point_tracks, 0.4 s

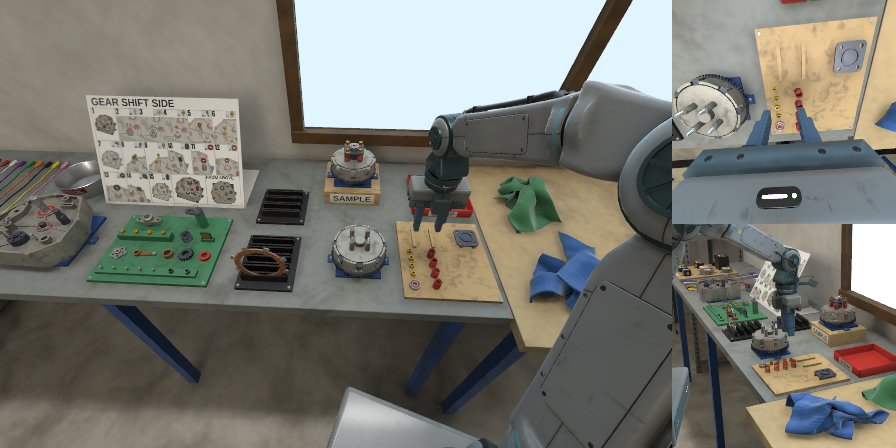R 204 3 674, 1 69 73, 100 3 -4, 37. Base. Head 21 46. Camera 616, 0 -69 -72
0: (439.6, 182.1, 0.587)
1: (413.6, 223.9, 0.675)
2: (439.2, 224.7, 0.673)
base: (0.000, 0.000, 0.000)
head: (0.359, 0.809)

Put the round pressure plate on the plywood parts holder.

0: (391.4, 180.4, 0.583)
1: (371.3, 222.8, 0.671)
2: (397.0, 223.7, 0.669)
head: (0.356, 0.809)
